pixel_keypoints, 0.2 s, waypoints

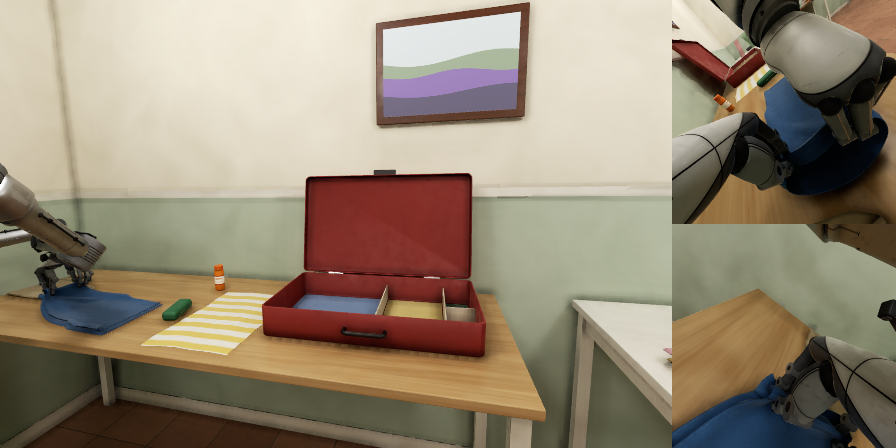R -1143 271 1432, 2 99 14, -96 -2 29, 1, tips 16 33 134, 25 49 134, 4 51 135, -11 52 131. L -1108 255 1544, 2 99 14, -96 -2 30, 1, tips 19 -51 132, 24 -68 135, 6 -67 135, -12 -63 131. Base. Camera 509, -2 -99 -14

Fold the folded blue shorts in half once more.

R214541490219586492217585489t504537484i494482490m501489494r500501500 L244532491246574490248574492t503472484i498519493m500509496r500499500 B500500500
